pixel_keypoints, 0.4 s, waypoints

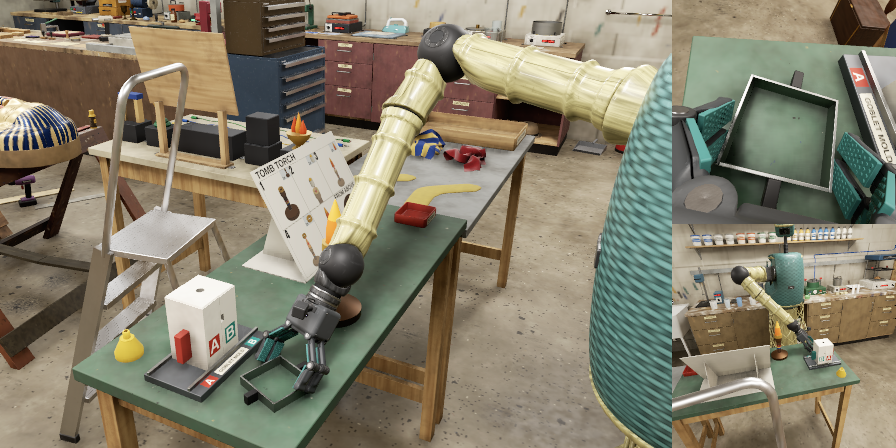R -98 280 1105, -47 88 -7, -68 -31 66, 104. Camera 733, 1 -91 -41

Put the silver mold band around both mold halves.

R477626494465734498429692491
